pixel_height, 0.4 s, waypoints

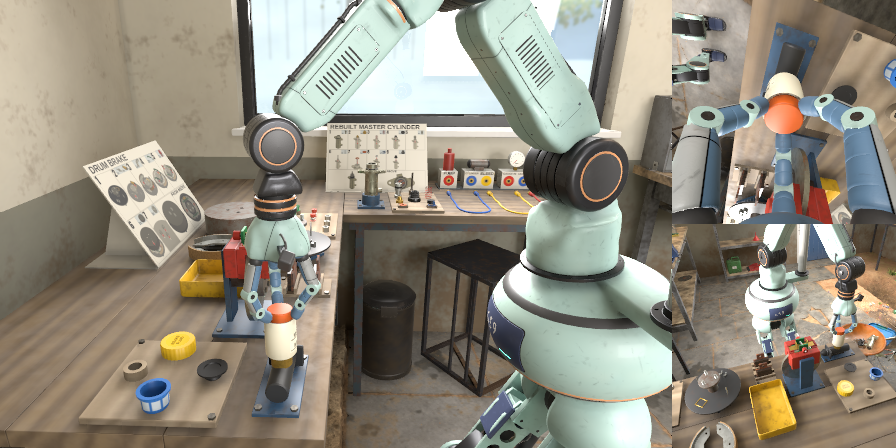R -85 345 621, 0 100 0, -96 0 26, 35, tips 0 -25 147, 21 12 146, -23 13 146. Base. Camera 486, 0 32 95, 100 0 0

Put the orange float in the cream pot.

R279307140500500500519t500490500i509506500m492505500 B500500500
